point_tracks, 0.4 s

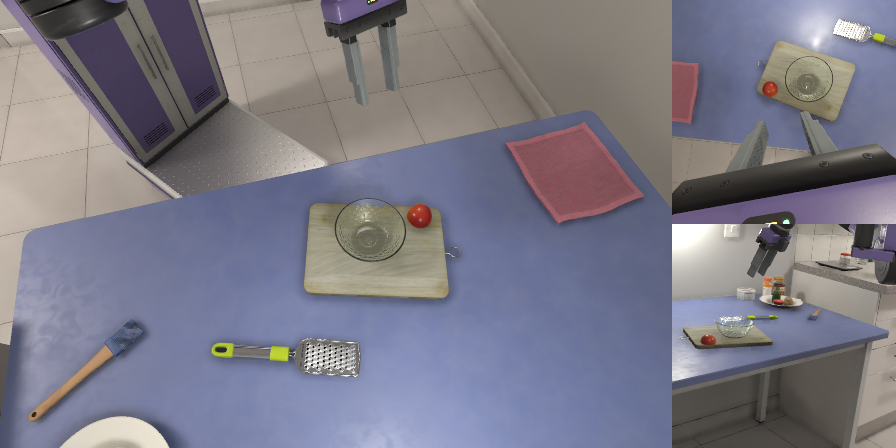R 66 -217 599, 22 73 65, -85 47 -24, 48. Camera 704, 1 -46 -89
0: (363.1, 5.8, 0.521)
1: (393.0, 80.1, 0.608)
2: (358.4, 96.4, 0.591)

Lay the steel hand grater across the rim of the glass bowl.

0: (357.4, 24.2, 0.537)
1: (391.9, 101.5, 0.597)
2: (353.3, 113.7, 0.585)
